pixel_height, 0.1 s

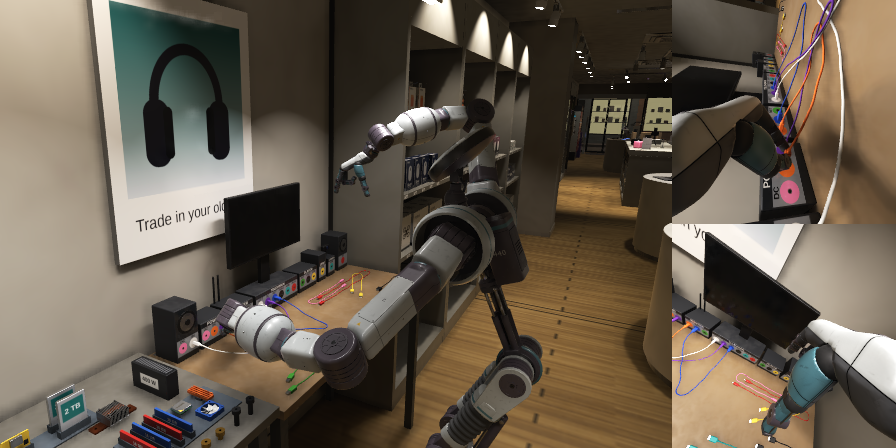R 66 326 1907, 0 100 0, -86 0 51, 85, tips 21 -14 152, 22 129 153, 8 55 93. L -383 769 1537, -62 65 44, -48 13 -87, 0, tips 19 -44 153, 24 -70 155, 9 -56 78. Base. Camera 835, 0 24 97, 100 -1 0

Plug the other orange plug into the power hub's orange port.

R350190508500500500501t500500500i500500500m500500500 L224329061500501500501t503488497i502511496m500501500
